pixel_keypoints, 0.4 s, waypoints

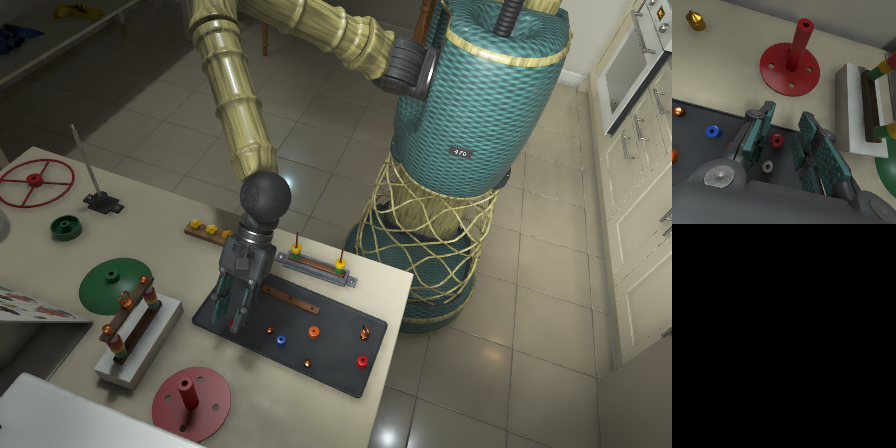R -193 165 816, -32 92 23, -92 -36 18, 34. Base. Camera 818, 11 -65 -75

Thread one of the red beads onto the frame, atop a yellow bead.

R413563536 B500500500
